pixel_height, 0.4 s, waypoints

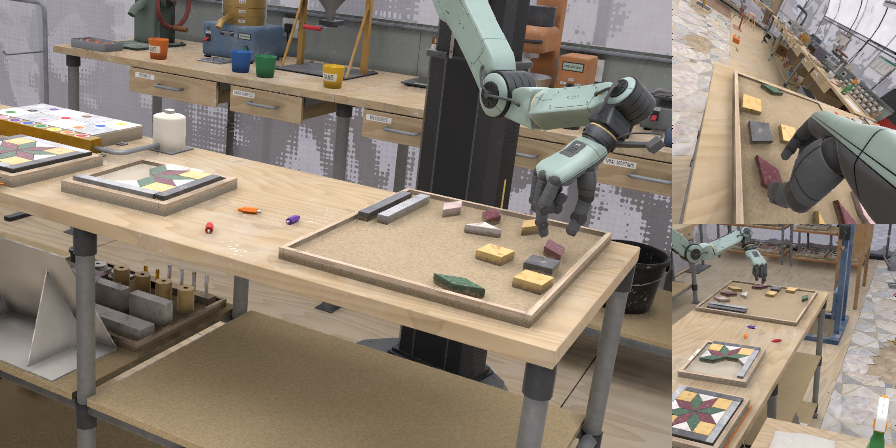R 440 466 1532, -2 100 -1, -92 -2 -38, 25, tips 20 25 148, 20 86 150, 8 52 90, -13 49 79. Base. Camera 535, 2 31 95, 100 -8 0

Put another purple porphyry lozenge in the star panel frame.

R554244035499500501499t500500500i500499500m500500500r500500500 B500500500
